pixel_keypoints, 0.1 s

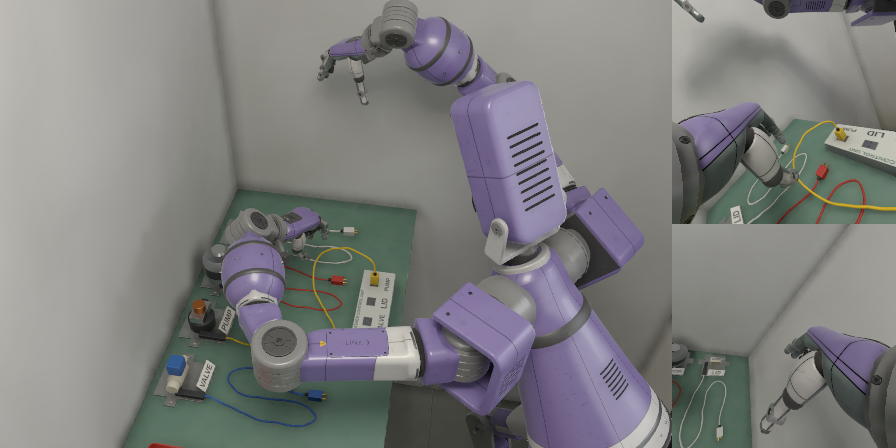R 15 -290 1434, -7 66 75, -75 -53 40, 96, tips 15 -12 123, 21 106 124, 4 106 125, -13 107 122. L -46 47 1496, 25 53 81, -62 73 -29, 29, tips 15 -16 124, 15 -77 126, 6 -43 74, -10 -40 66. Base. Camera 1208, 0 -73 -68

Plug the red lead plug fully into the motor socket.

R511222500 L447484533463547518473519526t500500500m500500500r500499499 B500500500
